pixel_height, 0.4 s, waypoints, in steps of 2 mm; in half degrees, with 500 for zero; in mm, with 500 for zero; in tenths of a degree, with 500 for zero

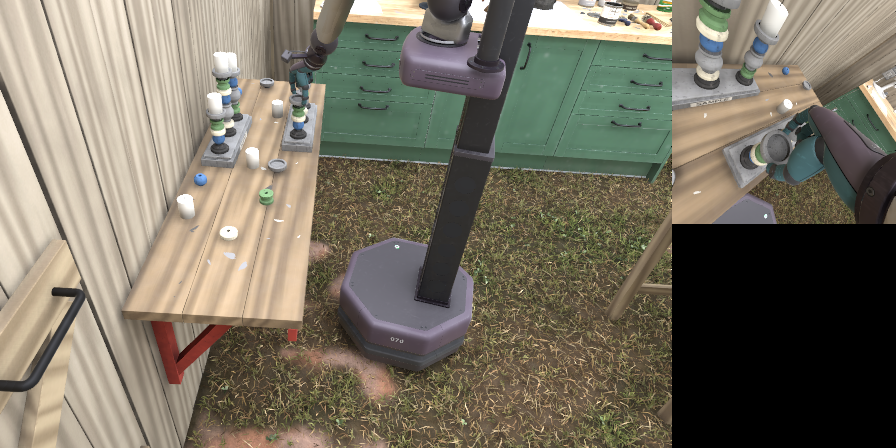R -74 653 1397, 1 100 0, -52 1 85, 34, tips 18 12 124, 15 78 125, 7 45 63, -10 43 56, -22 42 51. Base. Camera 1625, 4 64 77, 100 -6 0

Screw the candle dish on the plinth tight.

R298096486500611501485t497518498i501482497m500499501r500499500l500500500 B500500500
